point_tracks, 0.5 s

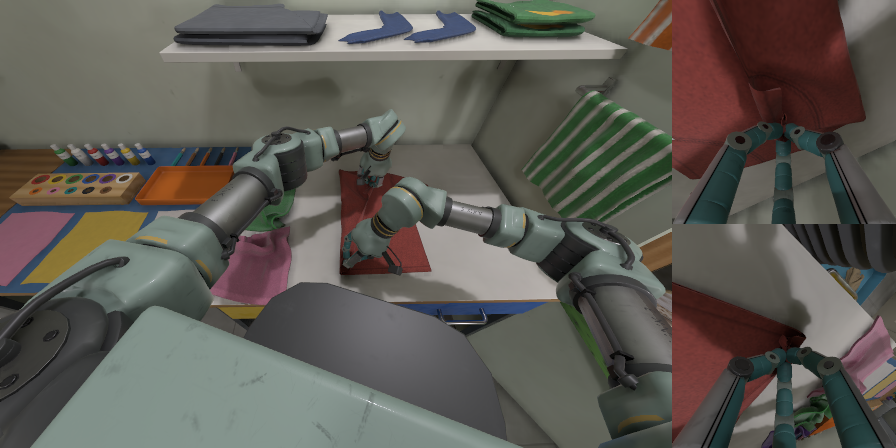R 38 93 595, -41 57 71, -91 -23 -34, 2, tips 0 -6 147, 8 7 148, -9 6 147. L 120 -150 773, -1 34 94, -100 -8 2, 2, tips 0 8 147, 8 -5 147, -7 -5 148. Base. Head 18 52. Camera 1313, 0 -61 -79
0: (373.3, 234.0, 0.510)
1: (352.9, 258.7, 0.599)
2: (345.4, 257.2, 0.591)
3: (0.000, -0.006, 0.147)
4: (0.008, 0.007, 0.148)
5: (-0.009, 0.006, 0.147)
10: (376.0, 158.4, 0.660)
11: (366.6, 179.3, 0.773)
12: (372.8, 179.8, 0.772)
13: (0.000, 0.008, 0.147)
14: (0.008, -0.005, 0.147)
15: (-0.007, -0.005, 0.148)
base: (0.000, 0.000, 0.000)
head: (0.314, 0.908)

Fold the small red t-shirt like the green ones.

0: (373.8, 234.8, 0.511)
1: (356.8, 260.0, 0.604)
2: (341.9, 257.1, 0.589)
3: (0.000, 0.017, 0.132)
4: (-0.019, -0.011, 0.126)
5: (0.019, -0.011, 0.125)
10: (377.0, 159.3, 0.663)
11: (363.8, 179.7, 0.776)
12: (377.4, 180.6, 0.775)
13: (0.000, -0.015, 0.132)
14: (-0.021, 0.012, 0.125)
15: (0.022, 0.013, 0.124)
head: (0.311, 0.908)
